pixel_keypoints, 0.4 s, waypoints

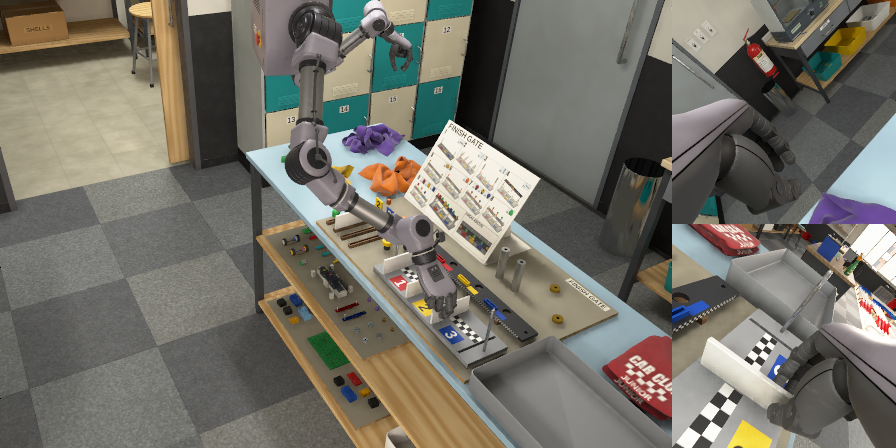R 270 219 1695, 1 82 57, 54 48 -69, 16, tips 15 31 124, 22 62 125, 5 62 125, -12 42 62, -27 38 56. L 232 -574 2402, -4 82 57, -97 10 -22, 17, tips 15 -31 124, 22 -62 126, 5 -63 125, -11 -40 66, -27 -38 59. Base. Camera 1203, 4 -82 -57

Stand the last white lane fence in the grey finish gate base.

R613535511603585510613596511t500500500i500500500m500500500r500499504l500499503 L565217500556266499568265500t500499500i501499500m500500500r500500499l500500500 B500500500
